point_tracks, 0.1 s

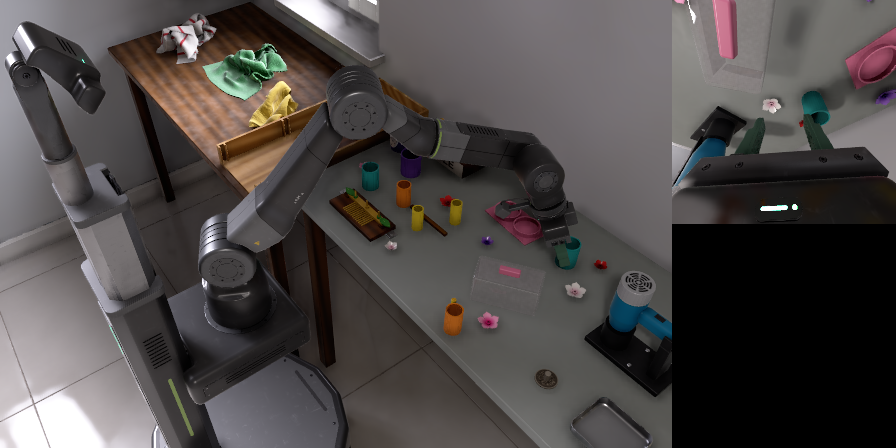R 469 53 1313, 40 68 61, 6 -69 72, 55. Base. Camera 1068, -5 -73 -69
0: (548.6, 208.6, 1.239)
1: (563.4, 261.7, 1.286)
2: (556.3, 235.9, 1.340)
base: (0.000, 0.000, 0.000)

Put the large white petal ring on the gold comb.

0: (561.8, 218.7, 1.244)
1: (573.7, 273.7, 1.285)
2: (572.2, 247.9, 1.338)
